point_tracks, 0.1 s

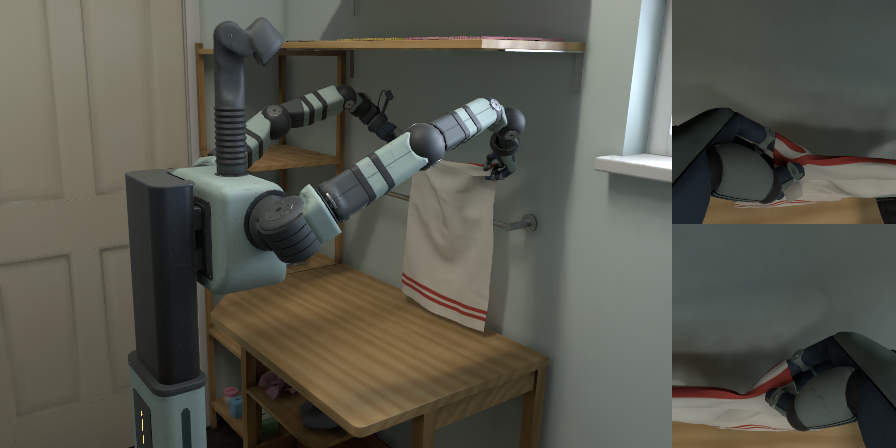R 372 -137 1617, -52 36 78, 85 33 41, 0, tips 13 40 101, 18 47 104, 4 48 104, -11 44 102. L 211 -203 1839, 43 70 -57, -60 -25 -76, 0, tips 14 -40 102, 18 -49 106, 3 -38 103, -10 -38 102. Base. Camera 726, 1 -97 -25
0: (521.2, 145.8, 1.523)
1: (482.4, 166.0, 1.613)
2: (488.4, 169.0, 1.621)
3: (0.013, 0.040, 0.101)
4: (0.018, 0.047, 0.104)
5: (0.004, 0.048, 0.104)
6: (-0.011, 0.044, 0.102)
10: (389.5, 124.9, 1.907)
11: (408.0, 149.9, 1.831)
12: (411.7, 152.2, 1.846)
13: (0.014, -0.040, 0.102)
14: (0.018, -0.049, 0.106)
15: (0.003, -0.038, 0.103)
16: (-0.010, -0.038, 0.102)
base: (0.000, 0.000, 0.000)

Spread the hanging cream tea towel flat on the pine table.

0: (521.0, 147.8, 1.524)
1: (482.0, 167.8, 1.613)
2: (488.1, 170.8, 1.621)
3: (0.015, 0.053, 0.095)
4: (0.017, 0.038, 0.100)
5: (0.004, 0.045, 0.103)
6: (-0.011, 0.045, 0.102)
10: (388.9, 126.2, 1.907)
11: (407.5, 151.5, 1.832)
12: (411.2, 153.8, 1.848)
13: (0.015, -0.055, 0.094)
14: (0.017, -0.036, 0.100)
15: (0.004, -0.034, 0.102)
